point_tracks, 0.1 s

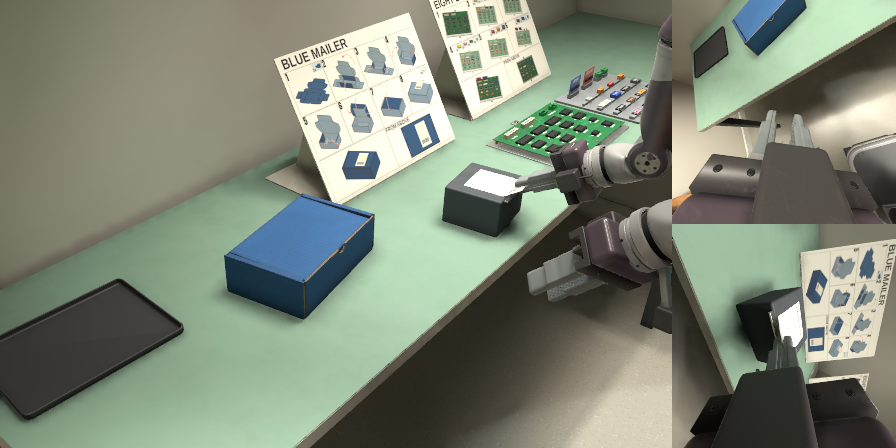R 336 -71 1281, -73 17 67, -41 -88 -22, 1. L 258 74 878, -59 40 70, 81 29 51, 24. Base. Camera 701, 0 -85 -52
0: (588.6, 168.4, 1.201)
1: (525.9, 188.5, 1.283)
2: (521.7, 177.7, 1.279)
10: (632.9, 246.2, 0.794)
11: (558.2, 288.1, 0.889)
12: (534.7, 279.3, 0.867)
base: (0.000, 0.000, 0.000)

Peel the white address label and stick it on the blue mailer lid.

0: (588.7, 168.2, 1.202)
1: (525.8, 187.9, 1.284)
2: (521.9, 177.8, 1.279)
10: (632.8, 246.1, 0.794)
11: (558.2, 288.1, 0.889)
12: (534.6, 279.3, 0.867)
